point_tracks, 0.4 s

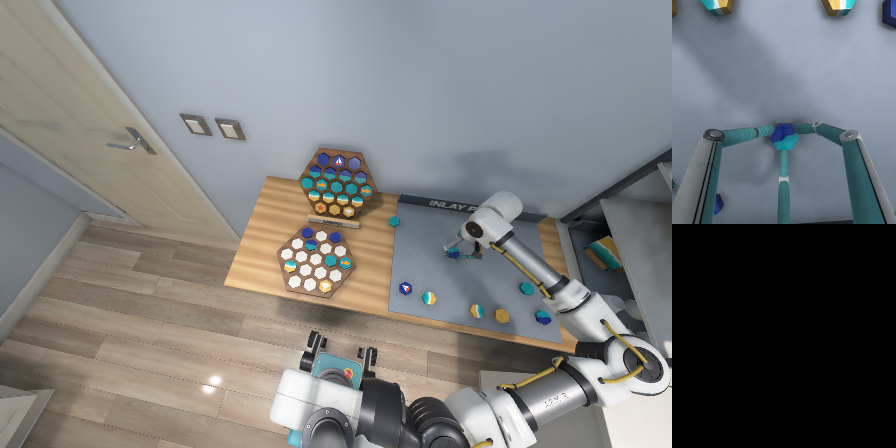R 425 101 914, 0 47 88, -70 -62 34, 36, tips 0 -24 199, 21 12 200, -22 13 199. Base. Camera 880, -1 -47 -88
0: (468.6, 236.9, 0.808)
1: (460.1, 256.4, 0.904)
2: (446.6, 246.0, 0.923)
3: (0.000, -0.024, 0.199)
4: (0.021, 0.012, 0.200)
5: (-0.022, 0.013, 0.199)
base: (0.000, 0.000, 0.000)

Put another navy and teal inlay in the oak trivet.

0: (469.7, 233.7, 0.789)
1: (459.0, 252.4, 0.888)
2: (448.9, 245.0, 0.901)
3: (0.000, -0.012, 0.196)
4: (0.007, 0.004, 0.195)
5: (-0.008, 0.005, 0.195)
